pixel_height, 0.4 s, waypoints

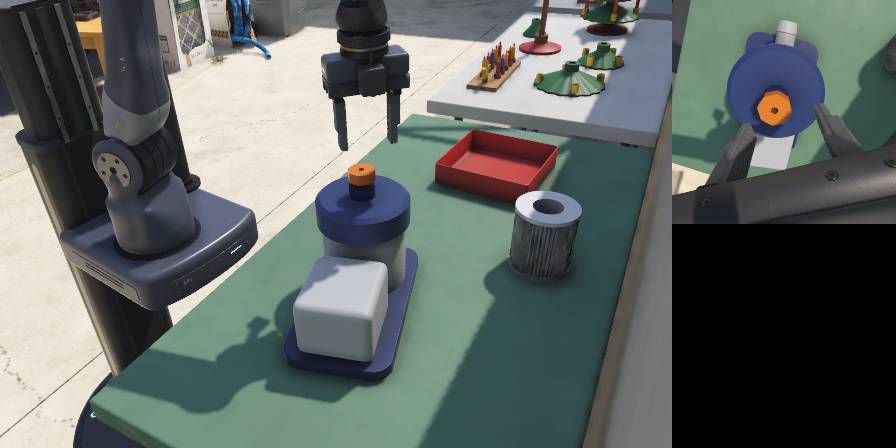R 25 341 742, 1 100 0, 98 -1 21, 62. Camera 605, -3 55 84, 100 6 0

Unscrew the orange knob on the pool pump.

R361173206500509500490
